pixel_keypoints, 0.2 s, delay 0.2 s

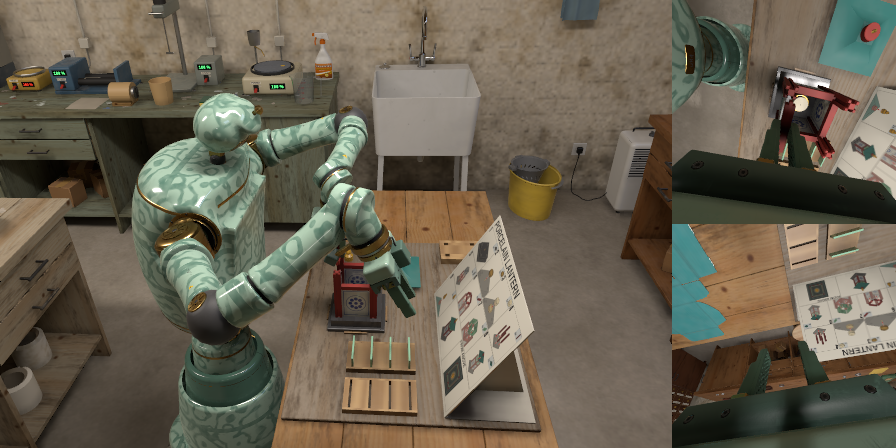R 128 137 985, 50 77 39, 10 -50 86, 40. L 5 70 1401, 6 85 53, 99 0 -11, 12. Base. Camera 1839, -4 -85 -53

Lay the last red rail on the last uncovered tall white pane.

R539538500 L499482502505543502497543501 B500500500
